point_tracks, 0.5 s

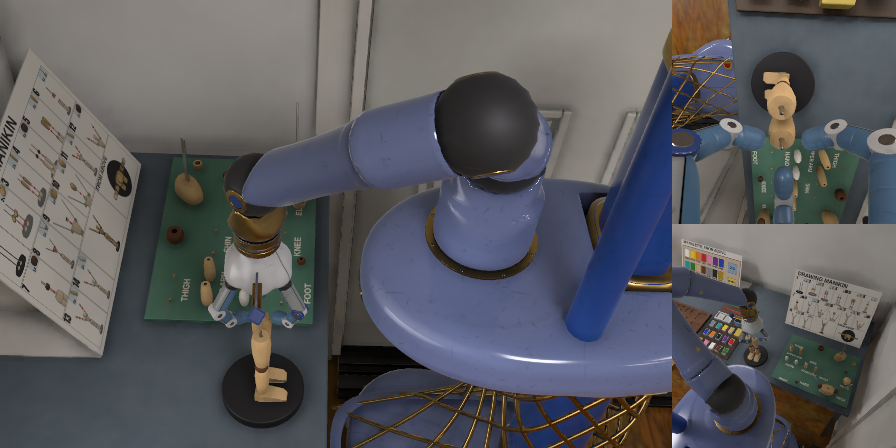R -105 122 1200, -5 67 74, -88 -38 28, 37, tips 0 -27 132, 23 13 132, -23 13 133. Base. Camera 1160, 5 -66 -75
0: (257.0, 255.6, 1.111)
1: (276.7, 319.5, 1.192)
2: (241.3, 302.9, 1.208)
3: (0.000, -0.027, 0.132)
4: (0.023, 0.013, 0.132)
5: (-0.023, 0.013, 0.133)
base: (0.000, 0.000, 0.000)

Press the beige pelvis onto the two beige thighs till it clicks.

0: (232.1, 190.6, 1.163)
1: (254.1, 255.1, 1.246)
2: (218.2, 241.0, 1.261)
4: (0.024, 0.013, 0.132)
5: (-0.024, 0.014, 0.133)
